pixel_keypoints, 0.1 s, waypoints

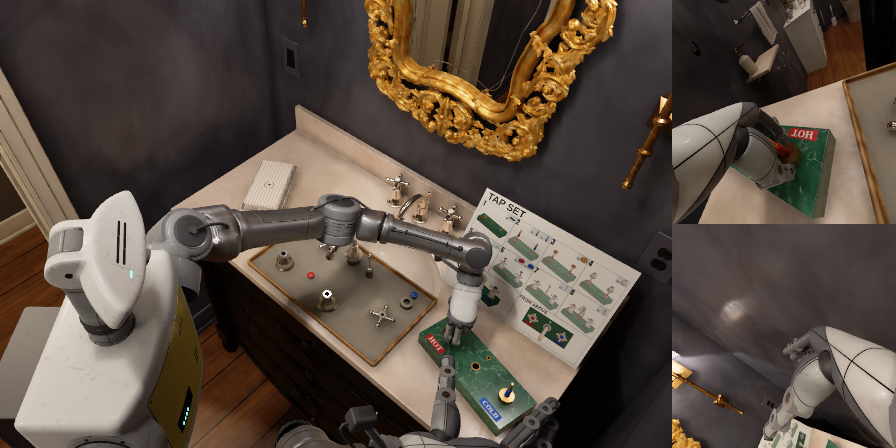R 187 189 638, 51 -54 67, 86 39 -33, 104, tips 9 -10 133, 25 112 135, 7 113 135, -11 113 131. L 297 272 1396, 2 67 74, 24 -72 65, 26, tips 15 -30 134, 25 -75 135, 6 -69 134, -11 -47 60. Base. Camera 1288, -1 -67 -74

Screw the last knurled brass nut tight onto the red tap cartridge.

R620863500607702500708779500 L620618500613650496612664503t500486496i499508498m500504498r500500500 B500500500
